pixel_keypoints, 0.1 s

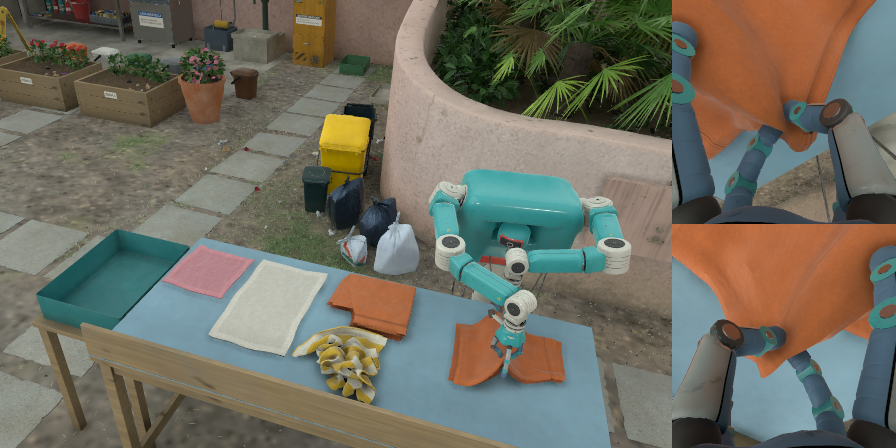R 521 409 1598, -4 83 55, 96 18 -20, 4, tips 0 -7 119, 76 0 122, 0 10 120, -75 0 122. L 574 301 1774, -4 84 54, -96 -18 21, 3, tips 0 7 122, 76 0 121, 0 -9 120, -75 0 122. Base. Camera 2095, 5 -84 -54

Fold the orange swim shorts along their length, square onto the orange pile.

R677647494665689494670690495t500515490i500500500m500476482r500500500 L673583495664623495668625496t500481486i500500500m500525480r500500500 B500500500
